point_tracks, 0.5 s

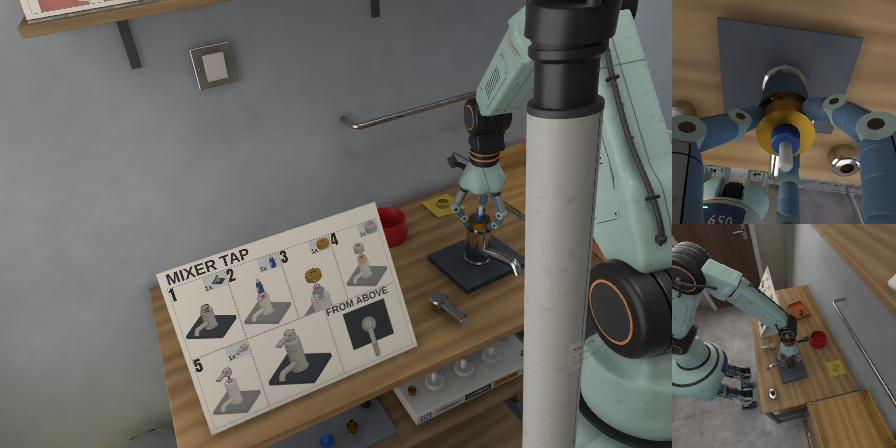R 323 -8 1112, 11 82 56, 99 -12 -1, 40, tips 0 -27 145, 28 9 146, -20 18 145. Base. Camera 777, -11 -82 -56
0: (482.1, 172.4, 1.044)
1: (465.6, 221.0, 1.112)
2: (492.1, 217.7, 1.111)
3: (0.000, -0.027, 0.145)
4: (0.028, 0.009, 0.146)
5: (-0.020, 0.018, 0.145)
base: (0.000, 0.000, 0.000)

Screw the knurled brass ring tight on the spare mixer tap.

0: (482.3, 171.8, 1.044)
1: (468.8, 218.8, 1.116)
2: (489.4, 218.6, 1.108)
3: (0.000, -0.002, 0.133)
4: (-0.013, 0.001, 0.124)
5: (0.005, -0.011, 0.124)
